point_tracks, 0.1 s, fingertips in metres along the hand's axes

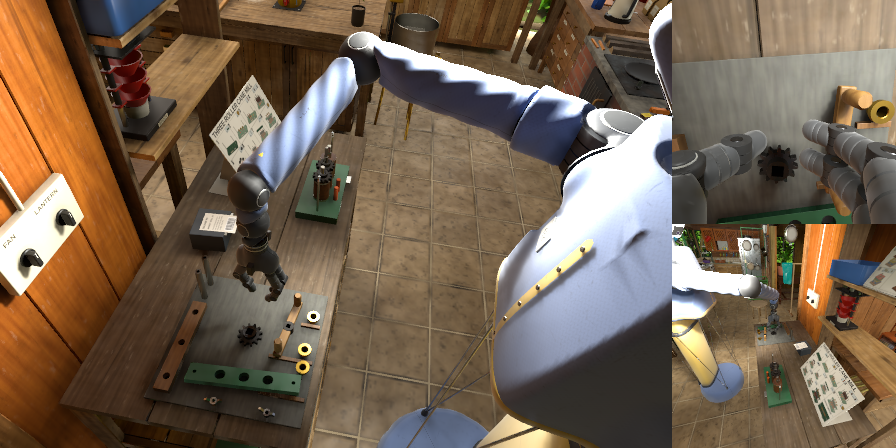R -204 178 1183, -5 70 72, 96 24 -17, 32, tips 0 -28 177, 15 27 178, -15 27 178. Base. Camera 1116, 7 -68 -73
0: (257.1, 260.2, 1.097)
1: (251.7, 285.4, 1.188)
2: (269.4, 290.5, 1.179)
3 thumb: (0.000, -0.028, 0.177)
4 index: (0.015, 0.027, 0.178)
5 middle: (-0.015, 0.027, 0.178)
base: (0.000, 0.000, 0.000)

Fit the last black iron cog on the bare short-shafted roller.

0: (248.9, 279.3, 1.074)
1: (244.0, 303.4, 1.164)
2: (261.8, 308.9, 1.155)
5 middle: (-0.015, 0.026, 0.178)
